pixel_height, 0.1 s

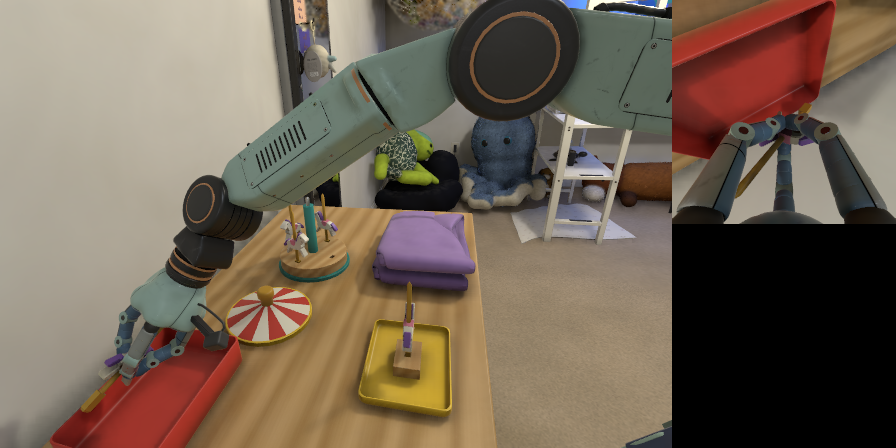R -300 369 369, -58 78 -23, -68 -62 -38, 7, tips 0 -5 147, 6 4 147, -20 12 146. Base. Camera 464, -3 43 90, 100 7 0

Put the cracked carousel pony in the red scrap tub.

R138372081500500500493t500511494i486491491m512493495 B500500500
